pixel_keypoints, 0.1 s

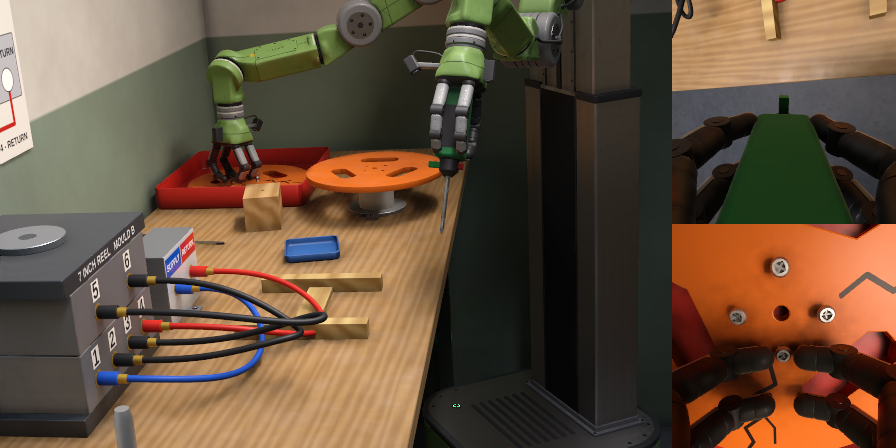R -228 -93 2356, 4 96 26, 76 14 -64, 12, tips 19 -14 131, 18 14 131, -18 14 131, -18 -14 131. L 174 -113 1547, -13 99 -9, 30 12 95, 35, tips 19 25 146, 18 -26 146, -18 -25 146, -18 24 146. Base. Camera 617, -7 -95 -30

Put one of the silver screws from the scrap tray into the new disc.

R396360500395436499403439501t500504500i500495500m500495500r500505500 L625267500618388496613381505t499464482i502549471m502548472r502453471 B500500500
